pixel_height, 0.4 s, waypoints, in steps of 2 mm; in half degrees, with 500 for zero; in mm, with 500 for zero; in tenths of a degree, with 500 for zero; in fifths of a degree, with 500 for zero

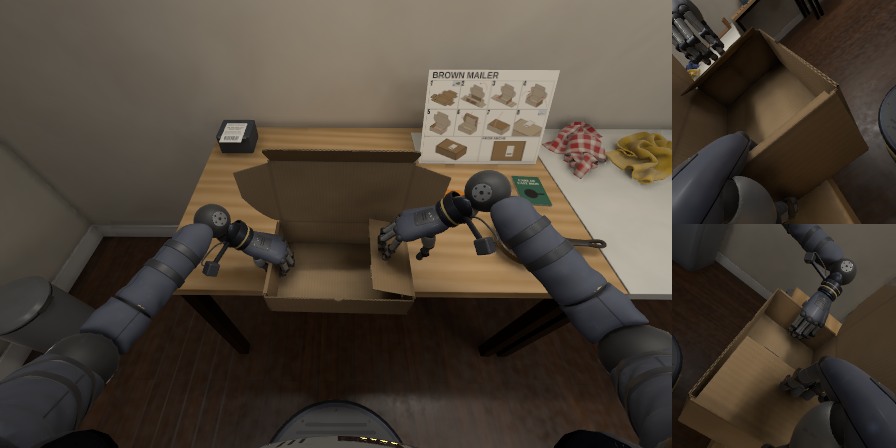R 158 554 348, -1 100 0, -100 -1 6, 63, tips 15 15 125, 21 92 128, 4 93 125, -12 95 121, -27 95 107. L -154 668 366, 3 100 1, -100 3 5, 3, tips 15 -38 123, 19 -56 124, 4 -57 123, -12 -57 120, -28 -56 109. Base. Head 0 52. Camera 1465, 0 79 62, 100 0 0

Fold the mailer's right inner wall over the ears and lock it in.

R397262432501497499509t500487499i499499497m500497500r499495500l500497501 L277273393498499498497t505469484i500516493m500506497r500501500l501501500 B500500500 E499500
